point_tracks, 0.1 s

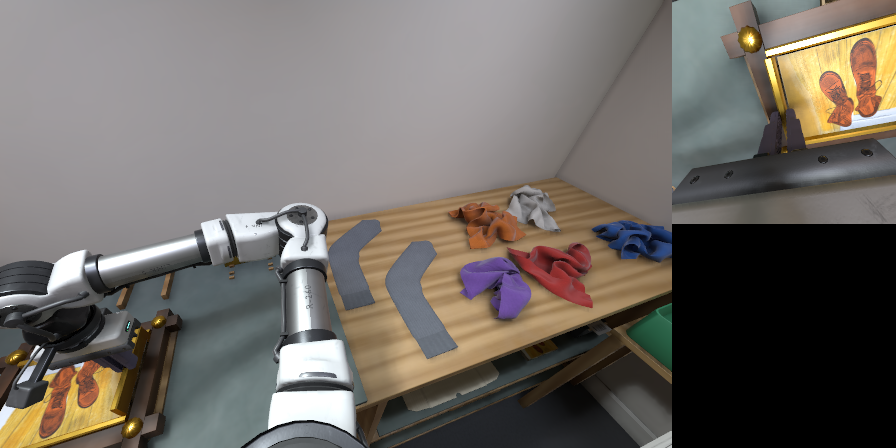R -389 255 461, 0 75 66, -96 19 -22, 9. Base. Camera 1426, 0 -77 -64
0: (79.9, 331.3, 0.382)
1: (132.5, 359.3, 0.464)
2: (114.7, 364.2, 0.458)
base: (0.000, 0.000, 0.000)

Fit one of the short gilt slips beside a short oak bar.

0: (82.5, 333.2, 0.385)
1: (131.5, 361.4, 0.467)
2: (119.2, 364.7, 0.462)
